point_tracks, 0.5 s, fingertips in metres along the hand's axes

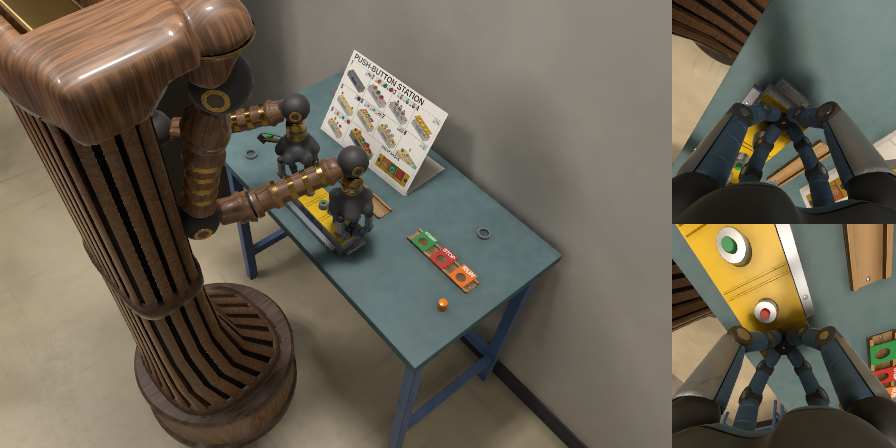R 40 14 1758, -1 62 79, 86 40 -30, 19, tips 0 -19 179, 19 0 178, 0 19 178, -20 0 178. L -116 -146 1882, -1 62 78, -55 -66 51, 18, tips 0 19 178, 19 -1 179, -1 -20 178, -19 -1 179. Base. Camera 1458, 1 -62 -78
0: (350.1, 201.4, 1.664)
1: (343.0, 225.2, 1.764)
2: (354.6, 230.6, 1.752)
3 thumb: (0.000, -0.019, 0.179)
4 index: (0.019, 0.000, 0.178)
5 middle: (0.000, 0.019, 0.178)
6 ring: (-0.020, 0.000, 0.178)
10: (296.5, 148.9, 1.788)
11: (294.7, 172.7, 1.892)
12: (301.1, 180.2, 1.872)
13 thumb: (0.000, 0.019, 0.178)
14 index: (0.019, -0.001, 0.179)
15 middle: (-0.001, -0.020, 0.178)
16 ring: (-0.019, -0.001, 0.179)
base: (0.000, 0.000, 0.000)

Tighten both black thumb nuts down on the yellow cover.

0: (349.8, 201.2, 1.664)
1: (348.2, 224.5, 1.765)
2: (349.4, 231.0, 1.751)
3 thumb: (0.000, -0.007, 0.172)
4 index: (0.004, 0.000, 0.169)
5 middle: (0.000, 0.003, 0.169)
6 ring: (-0.002, 0.000, 0.169)
10: (296.2, 148.7, 1.788)
11: (298.9, 173.6, 1.889)
12: (296.6, 178.9, 1.875)
13 thumb: (0.000, 0.008, 0.172)
14 index: (0.002, 0.002, 0.169)
15 middle: (0.001, -0.004, 0.169)
16 ring: (-0.002, -0.002, 0.169)
